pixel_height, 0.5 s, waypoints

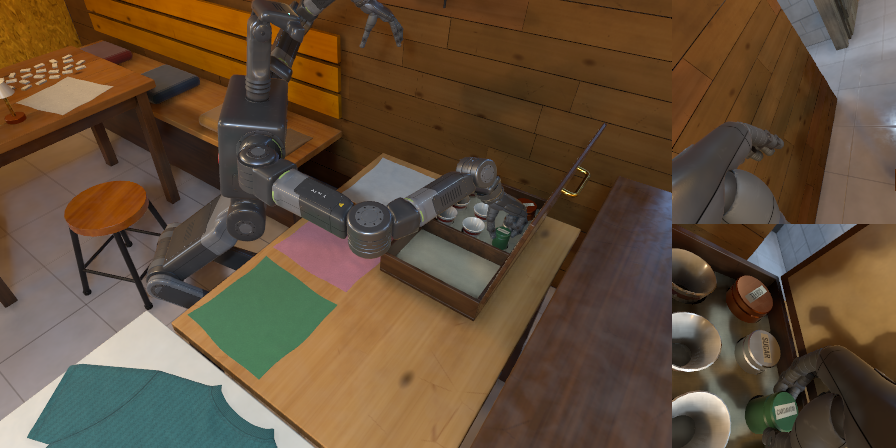R 417 824 877, 3 98 -17, 98 1 20, 33, tips 15 23 124, 24 71 125, 7 71 125, -10 43 56, -22 41 51. L 131 548 1479, 0 100 0, -100 0 -5, 96, tips 15 12 123, 21 -106 124, 4 -106 125, -13 -107 122, -28 -104 102. Base. Camera 899, -2 67 75, 100 2 0

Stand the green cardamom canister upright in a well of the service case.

R501235063500500500485t501510498i499495499m500495498r500500500l501499501 L380043351 B500500500
